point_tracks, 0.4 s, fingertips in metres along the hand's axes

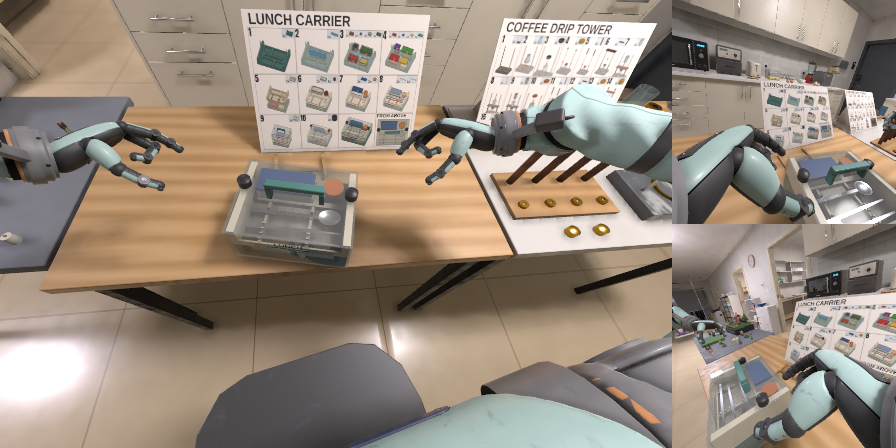R 133 -100 411, -73 64 24, -52 -75 41, 40, tips 13 3 105, 13 76 106, 5 36 62. L -254 -89 373, 78 35 52, -6 86 -50, 41, tips 13 -3 105, 13 -76 105, 6 -36 62. Base. Camera 505, 6 -50 -86
0: (479.0, 107.2, 0.382)
1: (428.2, 174.4, 0.399)
2: (404.1, 150.5, 0.423)
3 thumb: (0.013, 0.003, 0.105)
4 index: (0.013, 0.076, 0.106)
5 middle: (0.005, 0.036, 0.062)
10: (56.0, 117.6, 0.311)
11: (156.7, 179.4, 0.358)
12: (172.9, 149.1, 0.389)
13 thumb: (0.013, -0.003, 0.105)
14 index: (0.013, -0.076, 0.105)
15 middle: (0.006, -0.036, 0.062)
base: (0.000, 0.000, 0.000)

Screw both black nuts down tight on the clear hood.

done
